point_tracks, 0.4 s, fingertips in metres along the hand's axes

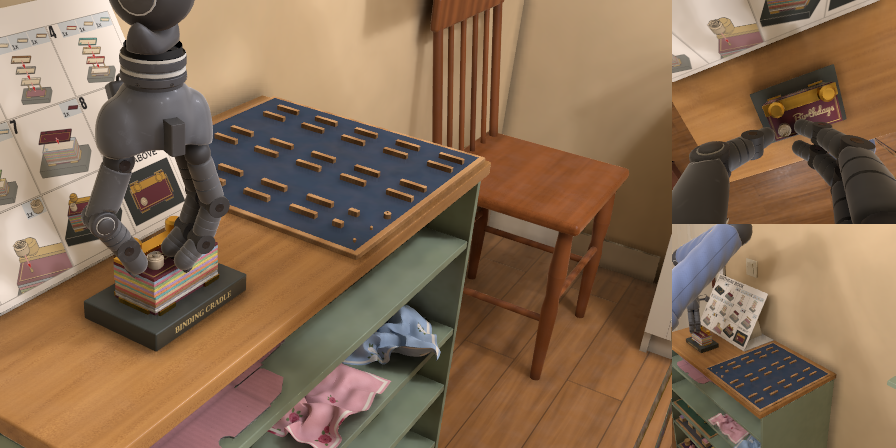R -179 26 907, -7 88 46, 81 -21 54, 24, tips 0 -24 177, 15 22 178, -15 22 178. Camera 1346, 7 -88 -46
0: (154.0, 137.9, 0.852)
1: (136.2, 253.9, 0.896)
2: (176.1, 244.0, 0.919)
3 thumb: (0.000, -0.024, 0.177)
4 index: (0.015, 0.022, 0.178)
5 middle: (-0.015, 0.022, 0.178)

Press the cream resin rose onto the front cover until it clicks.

0: (153.9, 137.9, 0.852)
1: (141.9, 252.6, 0.899)
2: (170.3, 245.5, 0.916)
3 thumb: (0.000, -0.017, 0.177)
4 index: (0.015, 0.015, 0.178)
5 middle: (-0.015, 0.014, 0.178)
